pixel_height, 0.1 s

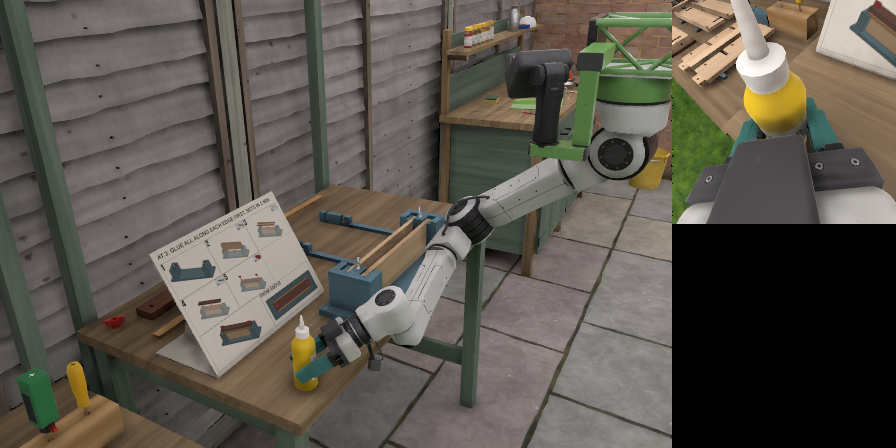R -106 752 1015, -87 44 -22, -25 0 97, 51. Base. Camera 800, -2 39 92, 100 4 0

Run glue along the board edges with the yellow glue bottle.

R299364051500500500490 B500500500
